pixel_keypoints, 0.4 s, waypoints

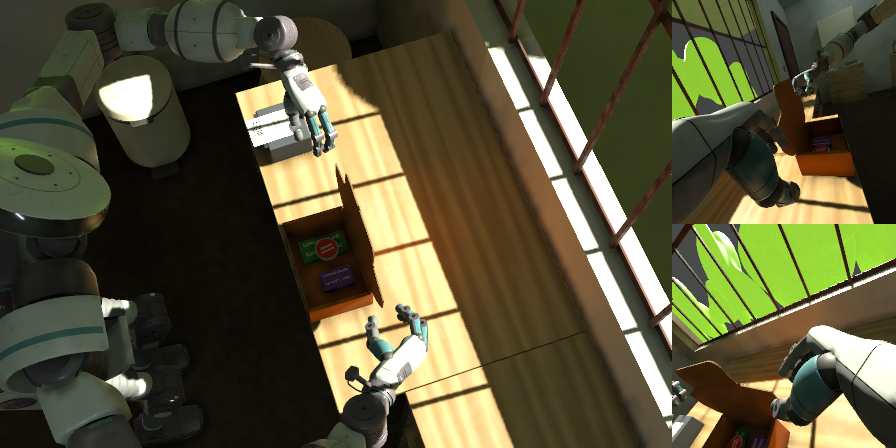R 108 195 1717, -24 -56 79, 95 -29 8, 39, tips 21 28 153, 30 87 155, 6 88 155. L -62 -192 1921, 8 78 62, -63 -44 64, 61, tips 21 -17 153, 30 -99 155, 6 -99 154. Base. Camera 2644, -3 -39 -92

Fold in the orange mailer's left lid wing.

R569699500536647500566632500t500500500i500500500m500499499 L482295510473369493501372503t500500500i500500500m500500500 B500500500
